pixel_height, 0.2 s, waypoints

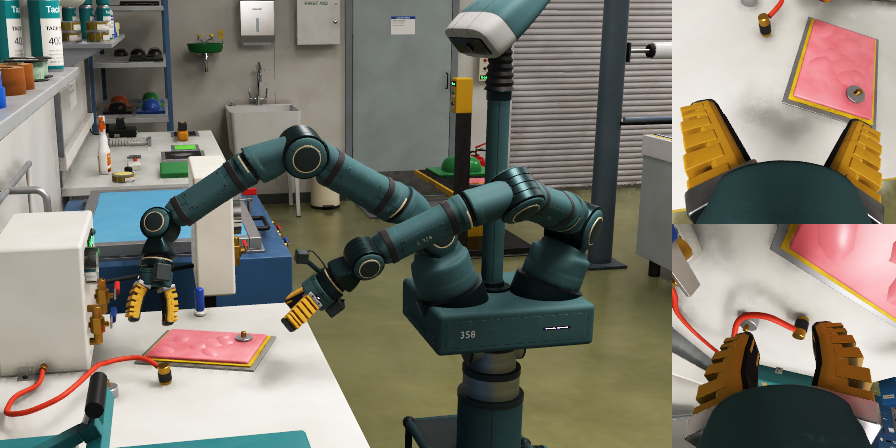R -382 607 1730, -5 88 -47, 88 27 40, 51. L -100 593 1701, -79 61 -1, -1 0 100, 87. Camera 717, 0 23 97, 100 0 0

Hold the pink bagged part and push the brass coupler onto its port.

R151324103500492483499 L286315123
